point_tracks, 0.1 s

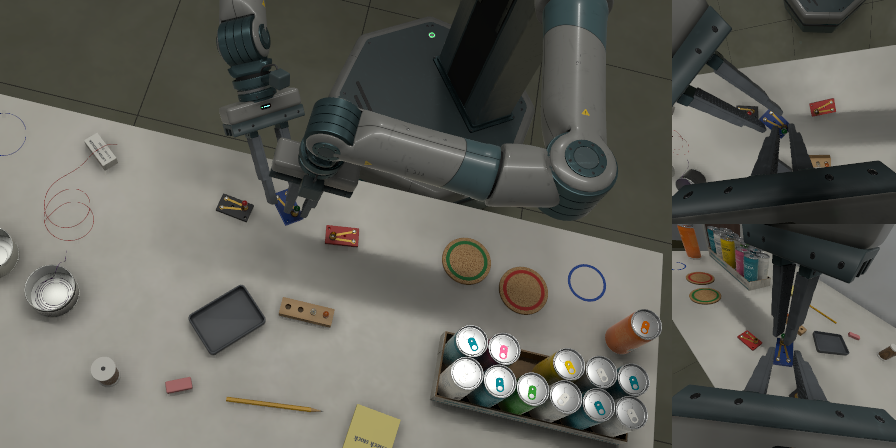R -90 -54 1328, 23 93 30, -87 33 -38, 34. L -64 -29 1302, -23 39 89, 96 26 14, 17. Camera 1305, 10 -38 -92
0: (264.3, 123.4, 1.293)
1: (296.1, 186.6, 1.338)
2: (268.0, 196.5, 1.318)
10: (311.6, 173.4, 1.196)
11: (307.3, 208.4, 1.305)
12: (285.9, 202.6, 1.300)

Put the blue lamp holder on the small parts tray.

0: (264.3, 123.4, 1.292)
1: (287.5, 189.6, 1.332)
2: (277.0, 193.4, 1.324)
10: (312.0, 174.1, 1.196)
11: (309.2, 202.7, 1.311)
12: (283.9, 209.3, 1.295)
